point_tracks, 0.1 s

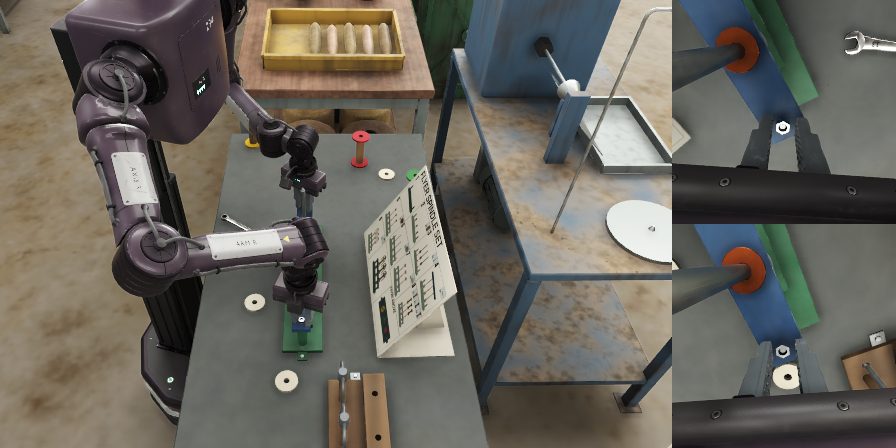R -75 208 1212, -2 70 72, 96 22 -19, 21. L -85 -51 1463, -3 70 72, -85 -39 35, 21. Base. Camera 1124, 2 -70 -72
0: (299.7, 283.5, 1.126)
1: (292.2, 314.6, 1.216)
2: (309.8, 319.4, 1.208)
10: (302.3, 169.7, 1.377)
11: (296.7, 201.1, 1.470)
12: (309.5, 206.9, 1.456)
base: (0.000, 0.000, 0.000)

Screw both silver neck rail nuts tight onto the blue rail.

0: (299.7, 283.4, 1.126)
1: (296.7, 315.8, 1.214)
2: (305.3, 318.1, 1.210)
10: (302.4, 169.8, 1.377)
11: (299.6, 202.5, 1.467)
12: (306.7, 205.8, 1.459)
